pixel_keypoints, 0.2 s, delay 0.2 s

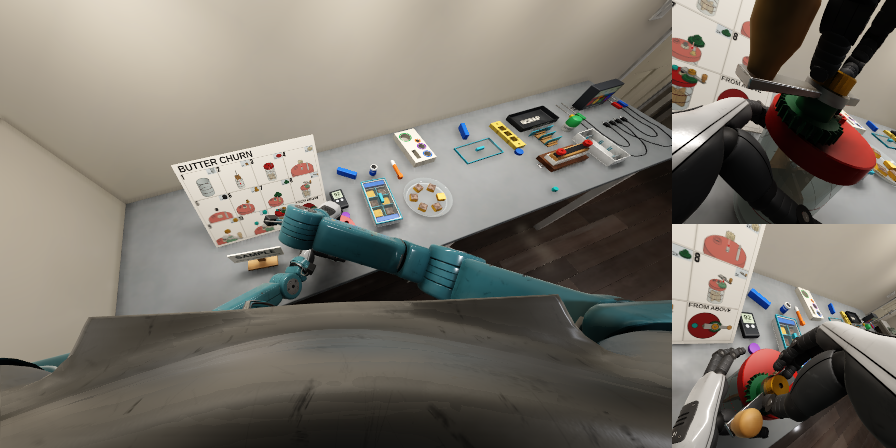R -24 14 621, 0 49 87, 51 -75 42, 31, tips 15 24 124, 24 69 126, 6 70 125. L -1 49 732, 86 -12 49, 37 81 -45, 96, tips 16 27 114, 21 -120 115, 4 -121 117. Base. Head -3 61. Camera 742, 0 -49 -87

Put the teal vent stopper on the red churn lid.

R489470500485519497496494503t500500500i501500500m500500500 L464530500t500500500i500499500m500500500 B500500500 E500500
